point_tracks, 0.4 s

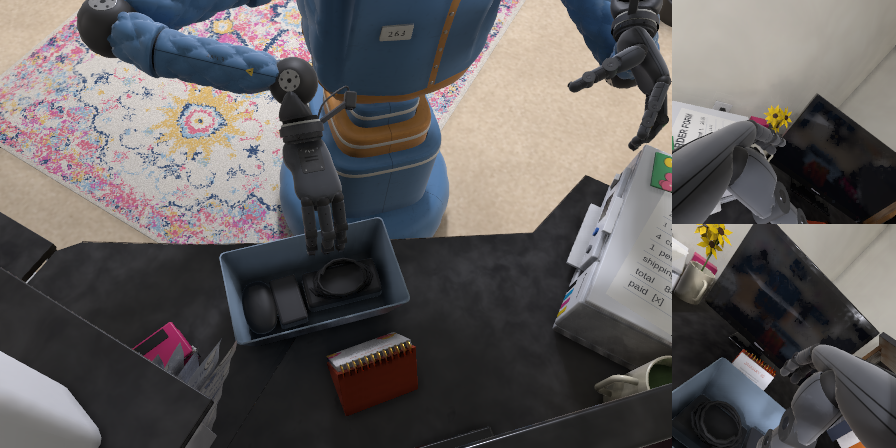R -19 -2 899, -1 72 69, 29 67 -69, 81, tips 17 -2 124, 28 95 125, 6 96 125, -17 96 121. L 404 -169 839, -71 70 -4, -69 -67 27, 96, tips 17 13 122, 29 -106 124, 6 -107 125, -18 -107 121. Camera 1009, 3 -47 -88
0: (323.0, 161.7, 0.816)
1: (314.9, 201.6, 0.934)
2: (332.3, 244.1, 0.864)
3: (0.017, -0.002, 0.124)
4: (0.028, 0.095, 0.125)
5: (0.006, 0.096, 0.125)
6: (-0.017, 0.096, 0.121)
10: (664.5, 51.9, 0.843)
11: (577.1, 84.4, 0.855)
12: (641.3, 133.2, 0.823)
13: (0.017, 0.013, 0.122)
14: (0.029, -0.106, 0.124)
15: (0.006, -0.107, 0.125)
16: (-0.018, -0.107, 0.121)

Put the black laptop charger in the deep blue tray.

0: (293.0, 123.4, 0.804)
1: (290.5, 181.5, 0.910)
2: (305.5, 213.4, 0.829)
3: (0.017, -0.003, 0.124)
4: (0.028, 0.096, 0.125)
5: (0.006, 0.095, 0.125)
10: (664.6, 51.8, 0.843)
11: (577.2, 84.5, 0.855)
12: (641.6, 133.2, 0.823)
